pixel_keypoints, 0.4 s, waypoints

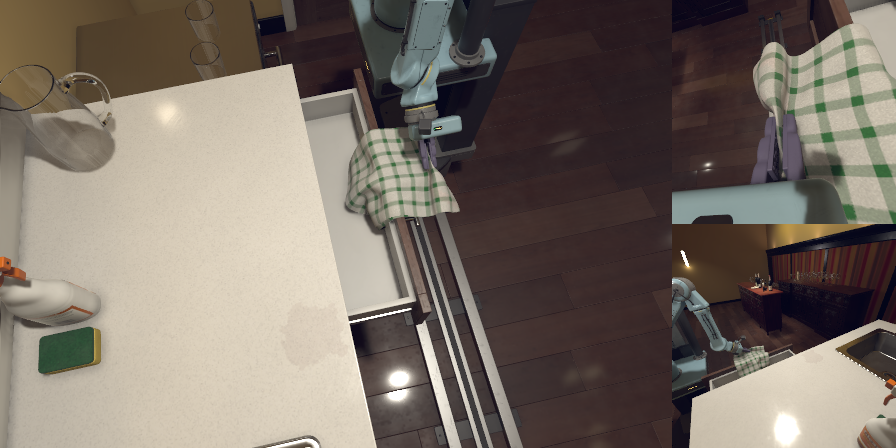R 198 -132 969, 20 95 26, -98 21 -4, 5. Base. Camera 1739, -4 -37 -93

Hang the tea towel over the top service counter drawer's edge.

R583333525596414524588416524 B500500500
